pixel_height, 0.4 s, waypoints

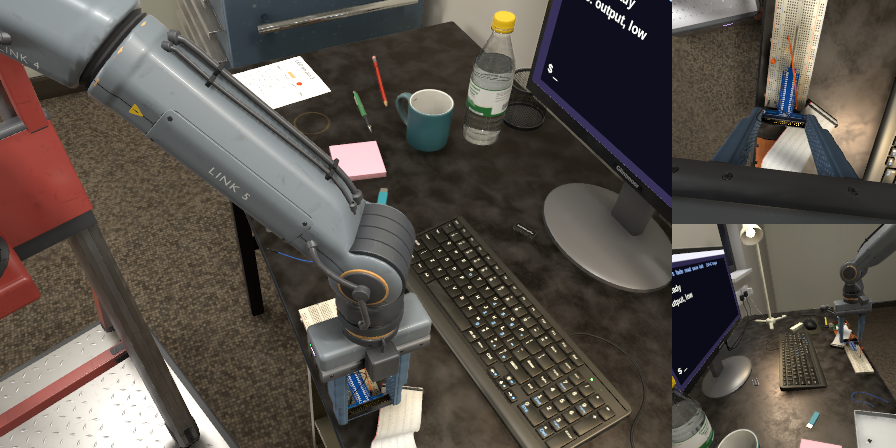R 35 715 364, 1 100 -4, 93 0 37, 61. Camera 750, 0 73 68, 100 1 0

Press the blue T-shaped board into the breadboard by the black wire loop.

R366400034501500500494
